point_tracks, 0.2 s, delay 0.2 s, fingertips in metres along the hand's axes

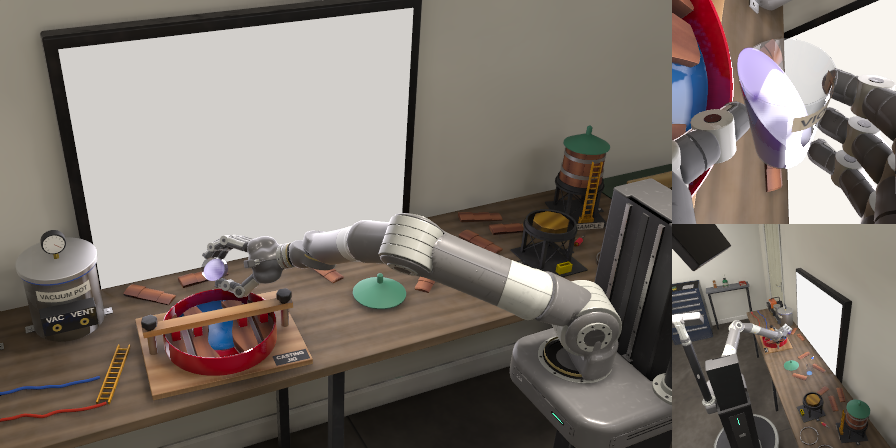R -285 108 1949, -90 17 41, -17 -98 5, 49, tips 0 -37 176, 30 35 178, 0 35 178, -30 31 178. Base. Camera 1226, 1 -86 -51
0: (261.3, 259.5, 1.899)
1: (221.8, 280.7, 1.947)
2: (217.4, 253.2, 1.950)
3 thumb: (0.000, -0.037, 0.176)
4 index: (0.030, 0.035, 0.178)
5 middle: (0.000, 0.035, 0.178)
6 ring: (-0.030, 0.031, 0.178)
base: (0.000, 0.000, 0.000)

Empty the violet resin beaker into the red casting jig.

0: (260.3, 259.6, 1.896)
1: (220.6, 276.0, 1.948)
2: (215.7, 254.9, 1.942)
3 thumb: (0.000, -0.027, 0.174)
4 index: (0.030, 0.030, 0.178)
5 middle: (0.000, 0.029, 0.177)
6 ring: (-0.030, 0.029, 0.177)
